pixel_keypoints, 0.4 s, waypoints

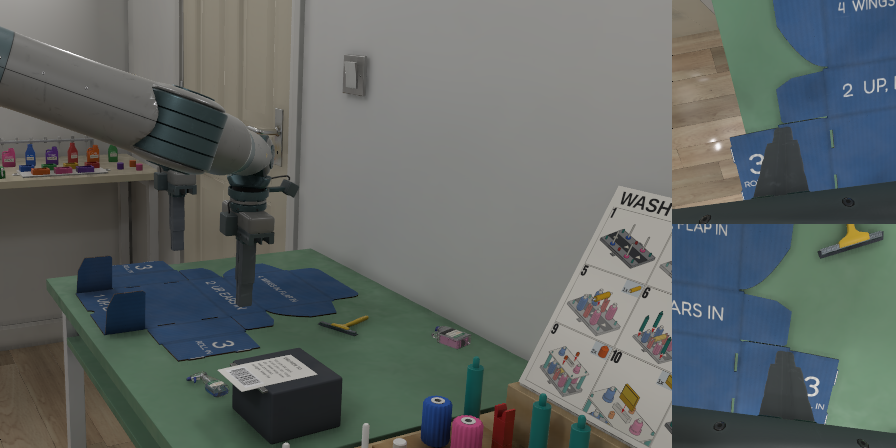R -163 132 1444, -7 96 26, 47 26 -84, 0. L -343 44 1767, -3 98 20, 47 18 -86, 0. Base. Camera 1298, 4 -97 -24

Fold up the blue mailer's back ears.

R429517503426612500430616500 L353446515355528516351525519 B500500500
